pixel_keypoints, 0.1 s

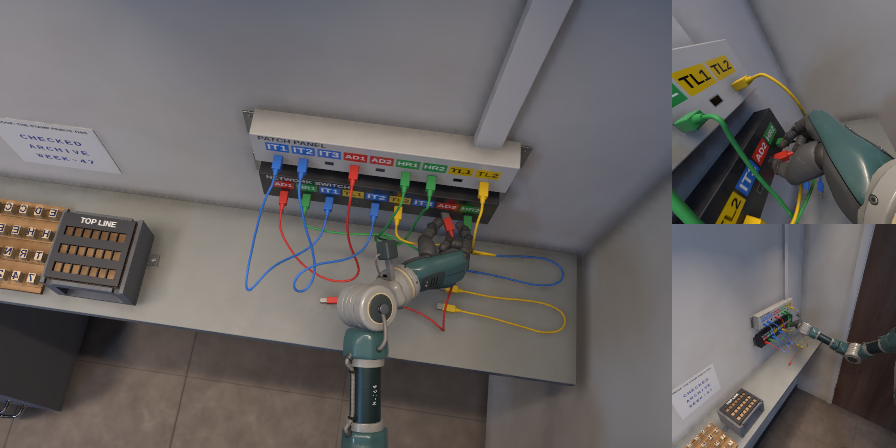R 191 4 1090, 22 -65 73, 98 17 -14, 9, tips 15 30 124, 16 64 125, 6 44 74, -10 40 67, -21 39 59. Base. Camera 2076, 0 -38 -93

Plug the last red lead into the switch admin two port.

R604575503603502505618505505t500503499i500497499m500500499r499500500l500500500 B500500500
